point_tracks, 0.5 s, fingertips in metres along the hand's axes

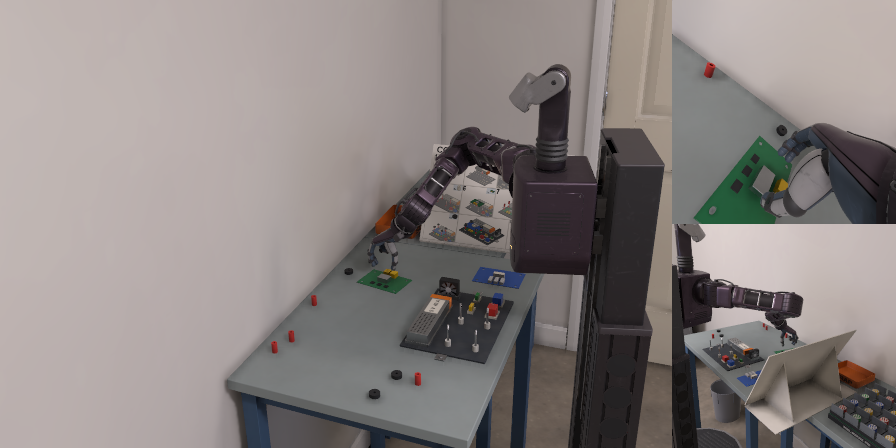R 131 110 2027, 6 91 41, -81 -20 55, 46, tips 13 10 104, 20 69 105, 6 69 105, -9 34 56, -18 33 50. Base. Camera 992, -5 -91 -41
0: (381.6, 223.3, 1.977)
1: (393.3, 266.0, 2.008)
2: (372.8, 260.4, 2.045)
3 thumb: (0.013, 0.010, 0.104)
4 index: (0.020, 0.069, 0.105)
5 middle: (0.006, 0.069, 0.105)
6 ring: (-0.009, 0.034, 0.056)
7 little: (-0.018, 0.033, 0.050)
base: (0.000, 0.000, 0.000)

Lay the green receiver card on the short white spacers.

0: (382.1, 234.0, 1.992)
1: (393.4, 276.4, 2.023)
2: (373.1, 270.6, 2.059)
3 thumb: (0.013, 0.011, 0.104)
7 little: (-0.017, 0.033, 0.049)
